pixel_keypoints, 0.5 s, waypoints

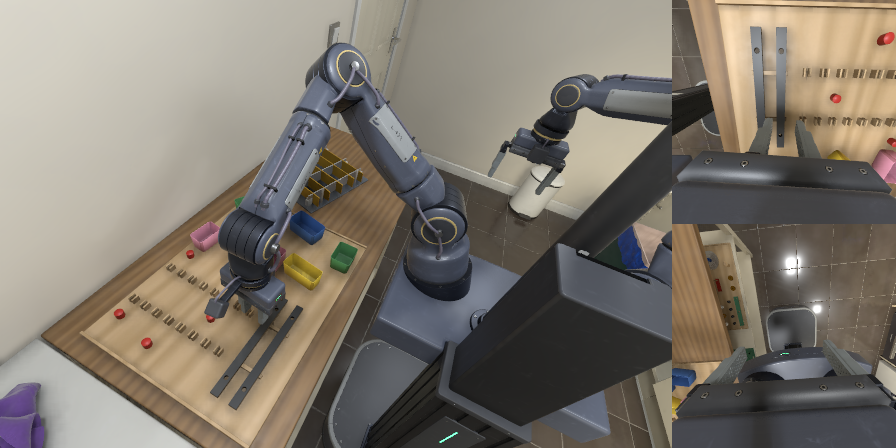R 458 -111 797, -15 70 70, 89 40 -21, 110. L -162 174 623, -15 70 70, -85 -45 27, 32. Base. Camera 695, 15 -70 -70

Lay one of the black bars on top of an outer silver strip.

L411593470403635472426654476 B500500500
